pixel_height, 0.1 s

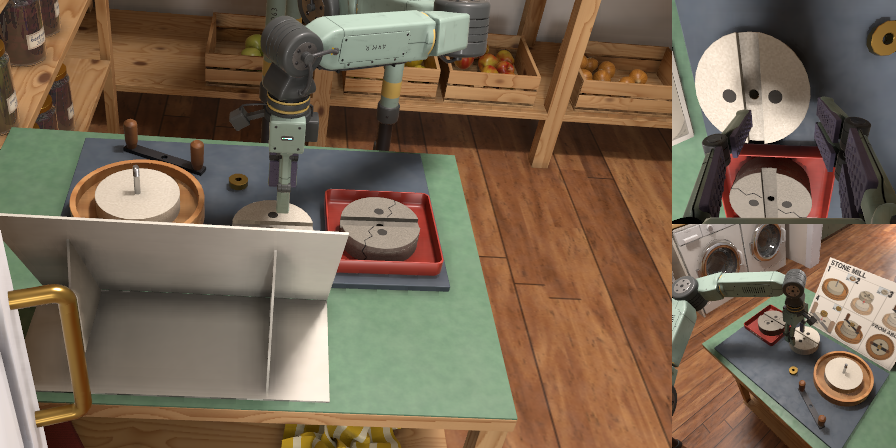R -9 796 1035, 0 100 -5, -5 5 100, 62. Camera 886, 6 64 77, 100 -10 0

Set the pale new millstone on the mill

R282191086
